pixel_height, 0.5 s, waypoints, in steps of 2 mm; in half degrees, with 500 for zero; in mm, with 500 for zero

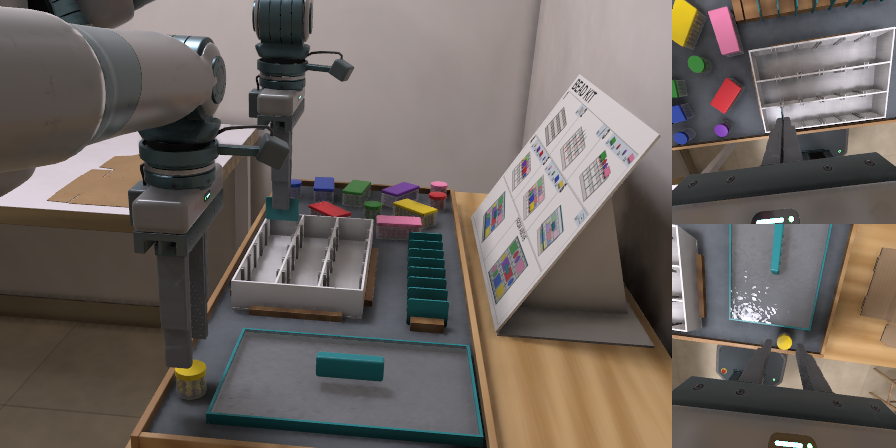R -134 370 645, 0 100 0, -10 0 -99, 45. L -67 351 1029, 0 100 1, -9 1 -100, 1. Camera 1228, 1 35 94, 100 -4 0

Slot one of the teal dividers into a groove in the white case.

R187339429 L280207431499501500499
